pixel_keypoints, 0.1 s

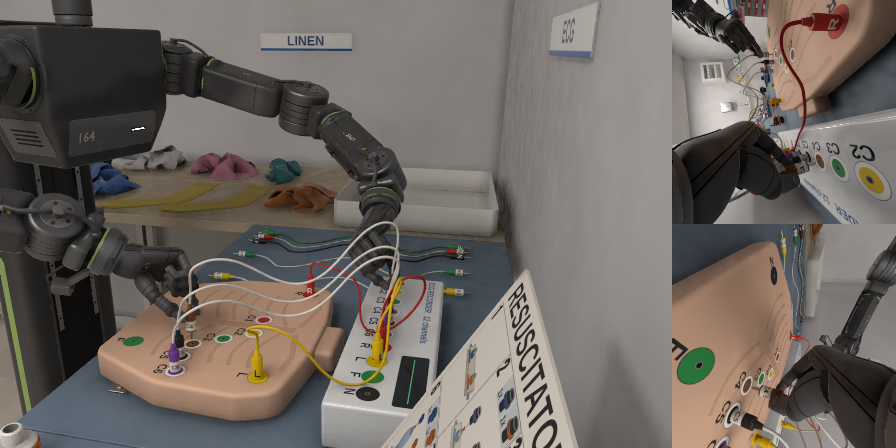R -202 119 757, 64 74 -20, 54 -25 80, 2, tips 14 29 105, 13 49 106, 6 38 55, -8 35 50, -18 34 45. L 78 83 810, 47 79 -39, 80 -20 57, 3, tips 14 -28 104, 13 -49 105, 6 -37 56, -8 -35 50, -18 -35 45. Base. Camera 431, 0 -95 -30

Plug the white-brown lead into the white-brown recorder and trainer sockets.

R301536502347638504357631500t500507498i500492498m500500500r500500500l500500500 L512492502557586500547591504t500495499i500505498m500500499r500500500l500500499 B500500500
